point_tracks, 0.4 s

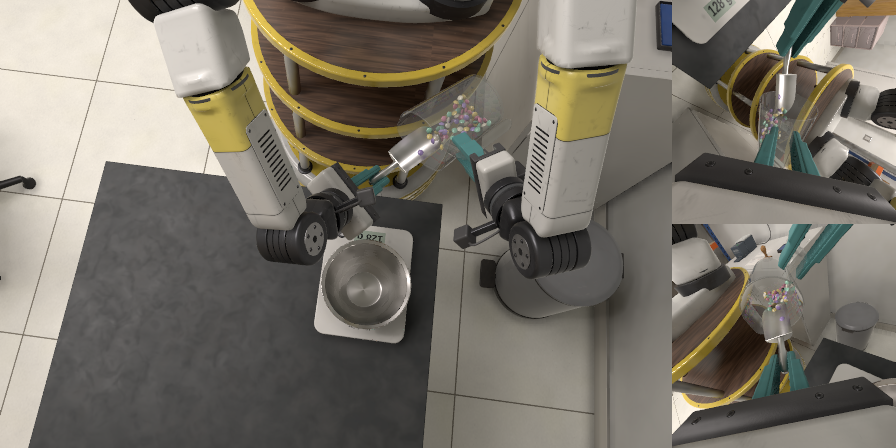R 71 -80 924, 50 -38 78, 61 79 -1, 15. L 208 -123 861, -21 -57 79, -33 -72 -61, 22. Camera 1745, 1 -27 -96
0: (342.0, 200.9, 0.830)
1: (369.6, 169.5, 0.924)
2: (381.8, 185.2, 0.924)
10: (496.0, 185.8, 0.766)
11: (460.3, 137.1, 0.848)
12: (465.0, 157.8, 0.874)

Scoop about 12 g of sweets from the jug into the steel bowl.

0: (336.4, 205.3, 0.827)
1: (367.4, 176.2, 0.920)
2: (374.7, 185.6, 0.920)
10: (496.4, 185.9, 0.766)
11: (461.9, 142.2, 0.854)
12: (464.2, 152.2, 0.867)
